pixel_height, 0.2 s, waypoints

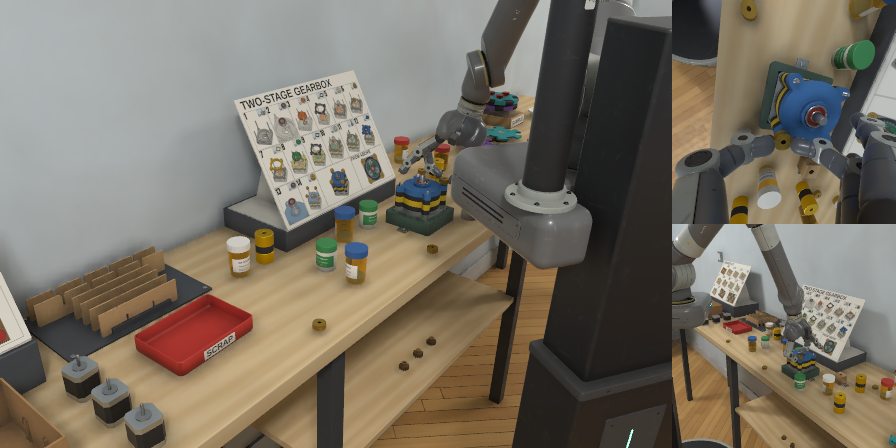R 268 537 1360, -21 97 12, -86 -24 45, 18, tips 0 -23 158, 30 95 176, 0 18 160, -30 101 174. Base. Camera 647, 1 44 90, 100 -1 0

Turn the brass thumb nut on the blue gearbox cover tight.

R443178110500542500485t500505498i500500500m500492496r500506496 B500500500
